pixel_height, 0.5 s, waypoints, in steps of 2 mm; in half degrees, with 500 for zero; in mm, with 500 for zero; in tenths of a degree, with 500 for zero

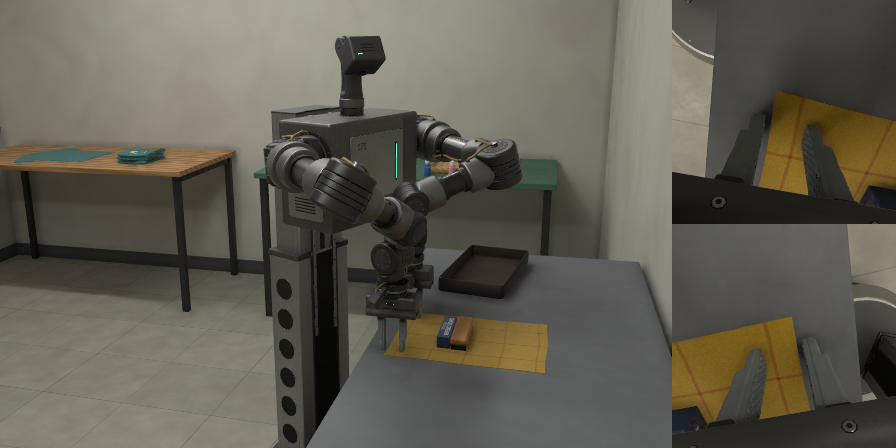R 113 673 1477, 0 100 0, -96 0 29, 32. L 171 674 1668, 1 100 0, 96 -1 -29, 33. Base. Camera 1487, -1 26 97, 100 2 0

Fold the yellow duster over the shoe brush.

R392345406500500500471 L409312405500500501468 B500500500
